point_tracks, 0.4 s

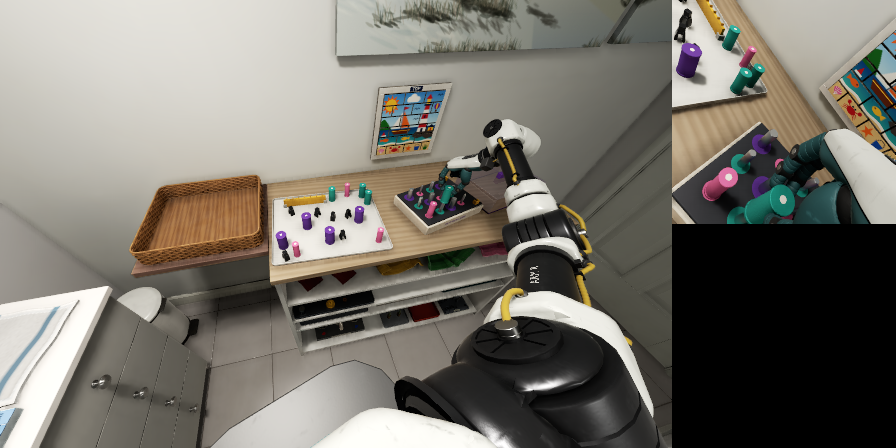R 377 -117 784, -1 69 72, -66 -55 52, 20, tips 15 30 124, 24 65 125, 6 64 125, -10 43 56, -22 42 51. Base. Head -29 46. Camera 640, 0 -69 -73
0: (463.1, 155.3, 0.697)
1: (454.3, 190.6, 0.774)
2: (443.4, 185.0, 0.794)
3: (0.015, 0.030, 0.124)
4: (0.024, 0.065, 0.125)
5: (0.006, 0.064, 0.125)
6: (-0.010, 0.043, 0.056)
7: (-0.022, 0.042, 0.051)
base: (0.000, 0.000, 0.000)
head: (-0.499, 0.800)

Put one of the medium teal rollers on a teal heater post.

0: (463.6, 157.4, 0.704)
1: (452.0, 191.3, 0.784)
2: (445.3, 187.7, 0.797)
3: (0.016, 0.043, 0.120)
4: (0.023, 0.059, 0.124)
5: (0.006, 0.057, 0.122)
6: (-0.011, 0.043, 0.056)
